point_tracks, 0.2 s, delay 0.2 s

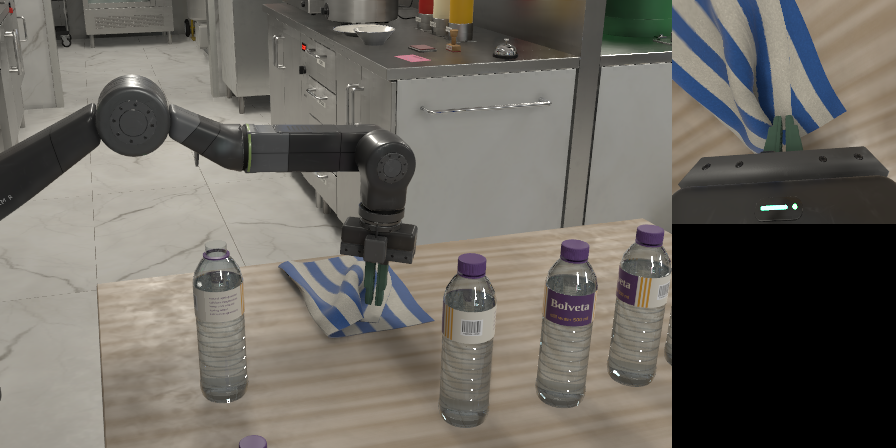R 61 113 1301, -6 93 37, 98 13 -18, 4. Camera 608, -1 -93 -36
0: (379.2, 224.5, 1.257)
1: (365.8, 293.9, 1.303)
2: (381.1, 296.1, 1.299)

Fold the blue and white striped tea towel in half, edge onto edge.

0: (378.6, 236.5, 1.264)
1: (366.7, 305.3, 1.311)
2: (379.1, 307.1, 1.307)
